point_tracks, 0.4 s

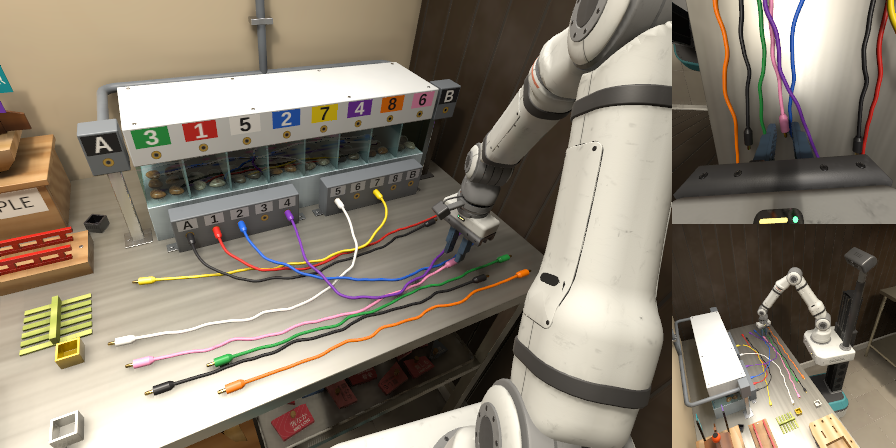R 260 61 828, -7 75 65, -54 -58 61, 21. Base. Camera 615, 7 -75 -65
0: (470.6, 208.2, 0.750)
1: (460.8, 256.9, 0.816)
2: (447.1, 245.1, 0.841)
base: (0.000, 0.000, 0.000)

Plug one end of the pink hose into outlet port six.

0: (470.1, 209.0, 0.752)
1: (460.5, 257.5, 0.818)
2: (446.8, 245.7, 0.843)
